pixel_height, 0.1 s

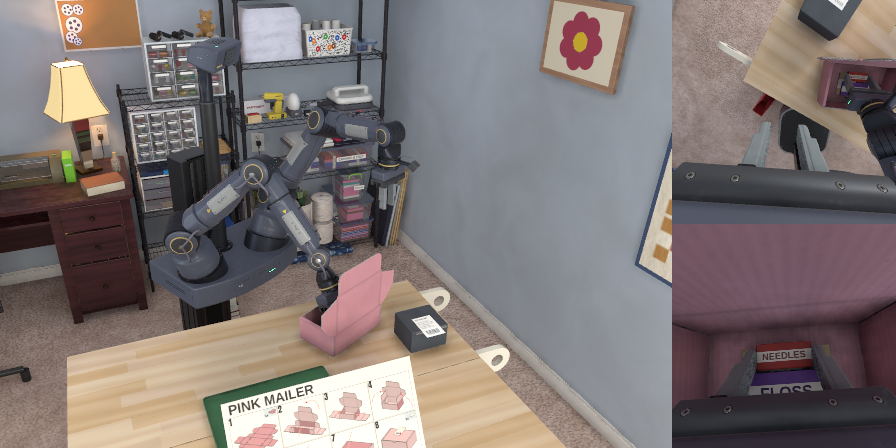R 40 1089 1442, 38 87 -33, -67 0 -75, 64. L 163 773 1645, 0 100 0, -67 0 -74, 30. Base. Camera 1120, 0 46 89, 100 -1 0

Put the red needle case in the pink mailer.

R345325030500500500514 L386202347500500500500 B500500500
